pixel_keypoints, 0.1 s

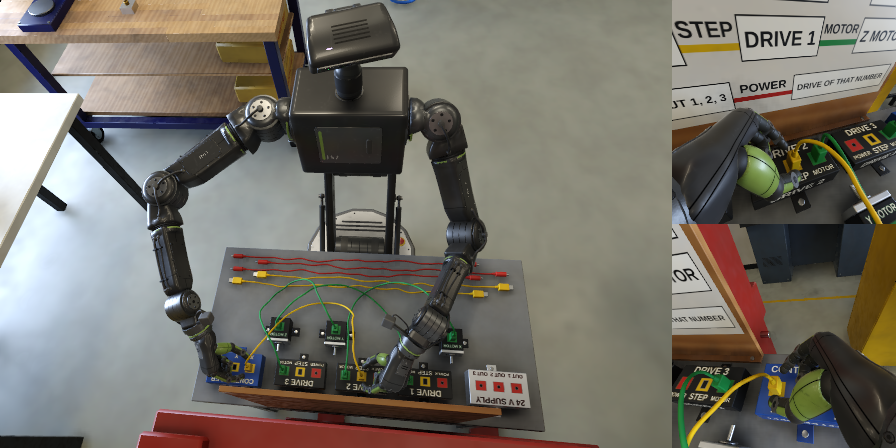R -240 366 1041, 74 39 55, -23 91 -33, 19, tips 14 23 125, 15 70 125, 6 44 67, -10 40 59, -22 39 54. L 76 380 1013, -58 35 73, 13 -85 51, 18, tips 17 -23 124, 15 -69 125, 7 -44 67, -10 -42 60, -22 -40 54. Base. Camera 1137, -8 -47 -88

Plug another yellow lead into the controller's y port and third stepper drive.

R352690473398695476393714478t501502500i500500500m500500506r500500503l500501504 L571714467538711469536731473t499498501i499500500m499500506r500502504l500501505 B500500500
